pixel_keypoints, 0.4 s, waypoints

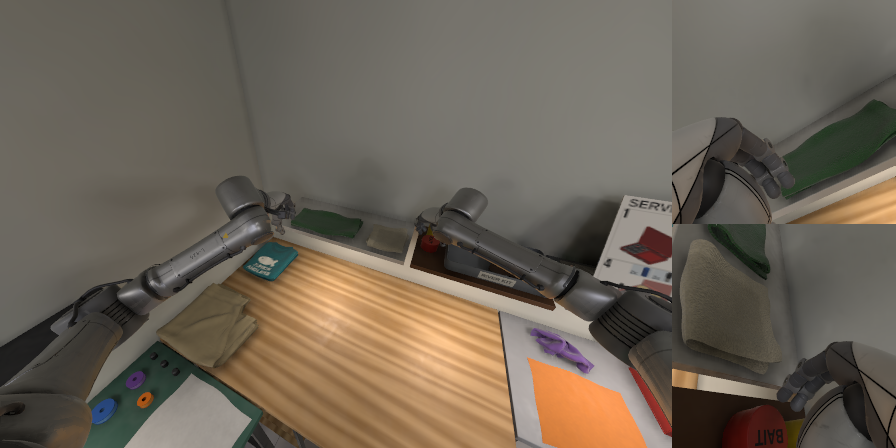R 330 44 772, 34 65 68, -47 -51 72, 71, tips 11 7 134, 26 94 135, 7 95 135, -11 44 71. L -154 -3 696, 6 65 76, -21 75 -62, 45, tips 14 -20 134, 25 -81 135, 6 -81 135, -11 -82 132. Base. Head 8 35. Camera 861, 0 -82 -58

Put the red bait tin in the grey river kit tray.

R590492523604539516582514524t500500500i500500500m500500500r500500500 L440454500445511496454484504t500500500i500500500m500499500 E500501
